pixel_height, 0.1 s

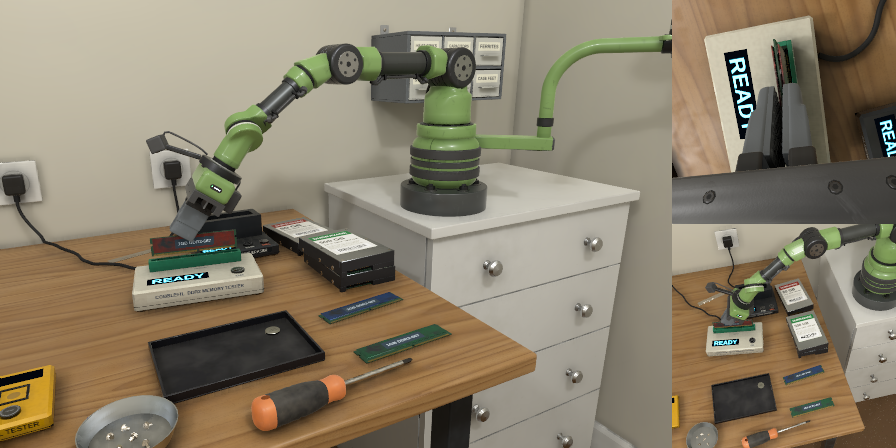R -243 233 756, -55 82 -18, -32 0 95, 4. Camera 332, 0 29 96, 100 1 0

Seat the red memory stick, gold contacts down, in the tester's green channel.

R183229096500500500496
